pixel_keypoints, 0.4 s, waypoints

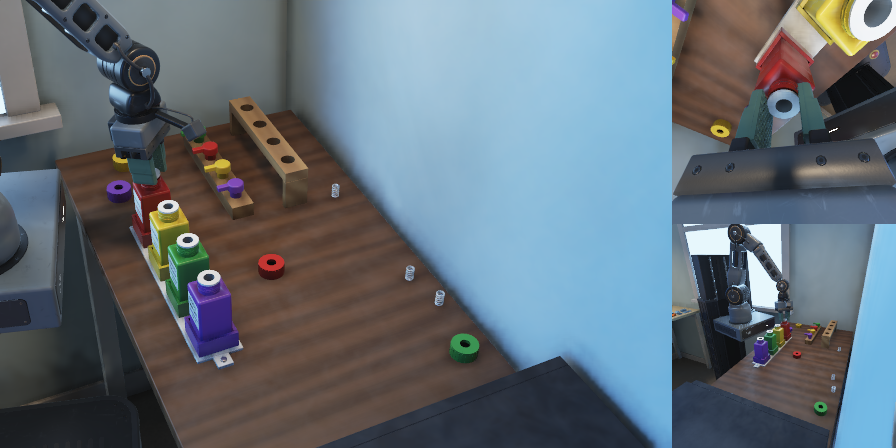R -300 -87 1433, 4 80 59, -23 59 -78, 29. Base. Camera 1728, 5 -79 -62

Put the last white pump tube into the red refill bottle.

R301320500322402504306435495 B500500500
